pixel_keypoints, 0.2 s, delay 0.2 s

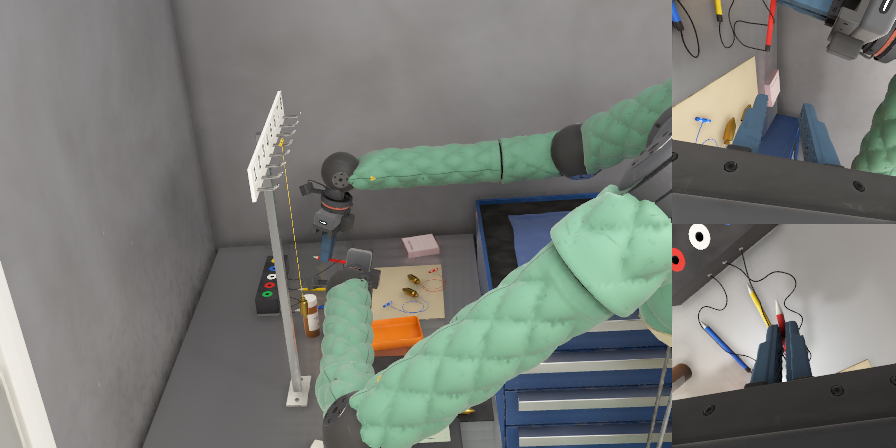R -21 70 2078, -16 87 46, 41 -36 83, 6. L 59 86 1942, 17 -20 97, 13 -97 -22, 32. Base. Camera 1055, -10 -89 -44

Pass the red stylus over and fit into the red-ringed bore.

R508468489495543487498538484 L513587523518545522517580522 B500500500
